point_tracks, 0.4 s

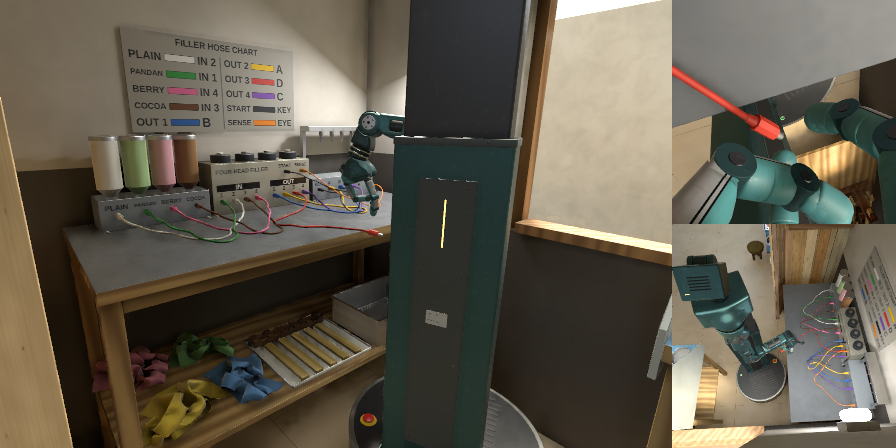R 94 -40 1107, 27 93 24, 96 -25 -12, 35, tips 0 29 106, 21 12 152, -20 12 152. Base. Camera 298, 1 -97 -25
0: (356.8, 169.4, 1.078)
1: (358.2, 211.7, 1.110)
2: (376.5, 207.0, 1.103)
3: (0.000, 0.029, 0.106)
4: (0.021, 0.012, 0.152)
5: (-0.020, 0.012, 0.152)
base: (0.000, 0.000, 0.000)

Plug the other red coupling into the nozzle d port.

0: (356.6, 169.5, 1.079)
1: (358.1, 211.8, 1.110)
2: (376.3, 207.0, 1.104)
4: (0.021, 0.012, 0.151)
5: (-0.021, 0.012, 0.152)
base: (-0.064, 0.006, -0.208)
